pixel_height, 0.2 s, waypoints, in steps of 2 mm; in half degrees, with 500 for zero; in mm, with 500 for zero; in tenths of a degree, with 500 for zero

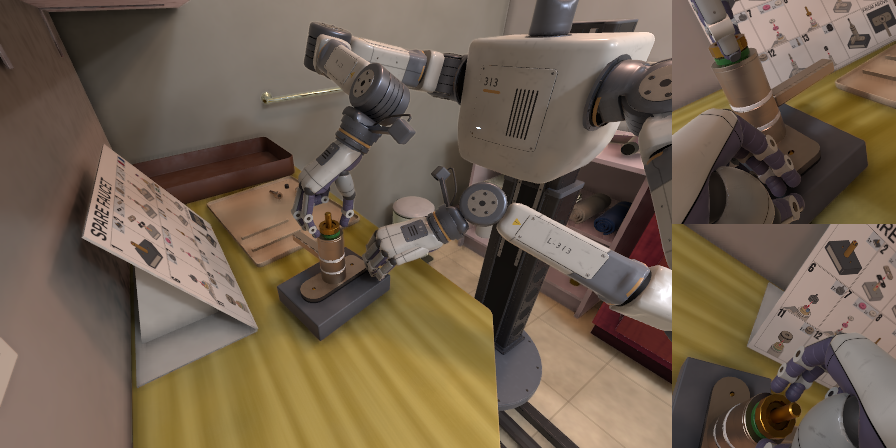R -30 288 454, 1 100 1, -94 1 -35, 40, tips 15 19 124, 24 74 126, 6 75 125, -10 39 64, -21 39 59. L 60 402 486, -35 89 29, 92 27 30, 5, tips 15 -37 124, 21 -57 125, 4 -57 126, -13 -57 121, -28 -59 109. Base. Camera 1314, -3 54 84, 100 6 0

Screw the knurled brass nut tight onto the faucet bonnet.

R327224512500443499501t500500500i500500500m499500500r500500501l500500500 L377263452501500498501t500500501i500500500m500500500r500505499l500500500
